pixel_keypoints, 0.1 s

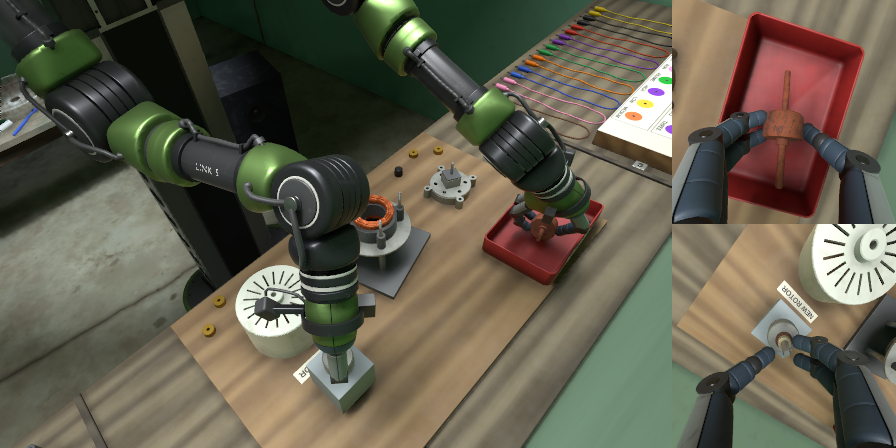R 4 160 544, 7 59 81, -5 -81 59, 19, tips 0 -18 145, 12 17 147, -12 17 147. L 372 1 742, 29 38 88, 84 34 -42, 35, tips 0 26 145, 12 -26 146, -12 -26 146. Base. Camera 658, -11 -65 -75

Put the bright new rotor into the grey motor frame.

R495622500503699502501661497t500503501i500496500m500496500 L718456499718506503695494495t500478493i500521493m500520493 B500500500
